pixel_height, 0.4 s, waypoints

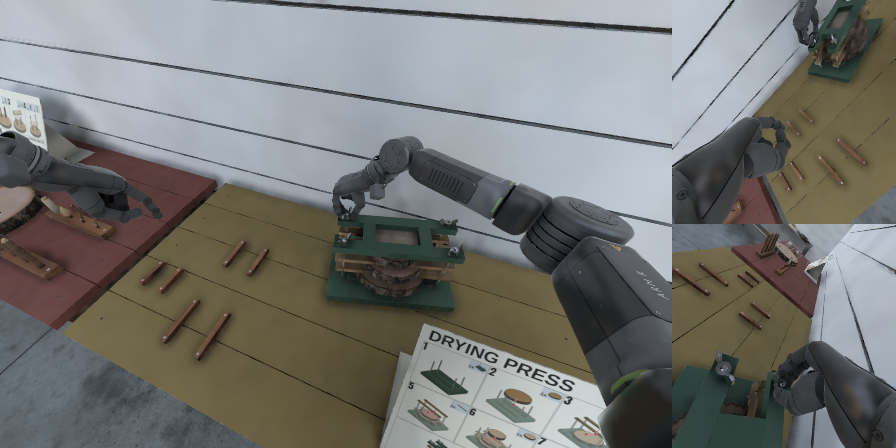R 32 493 495, 0 100 0, -92 0 38, 6, tips 15 36 123, 24 58 125, 3 57 125, -10 40 63, -21 39 56. L -384 346 314, -11 98 -17, -53 -21 -82, 0, tips 33 -78 94, 28 -110 121, 5 -40 64, -10 -37 59, -22 -37 55. Base. Camera 684, 0 73 68, 100 0 0

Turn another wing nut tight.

R347213191500500500494t504536481i495478489m501482491r500500495l500500497 L116226337t500500500i501501500m500500500r500500500l500500500 B500500500
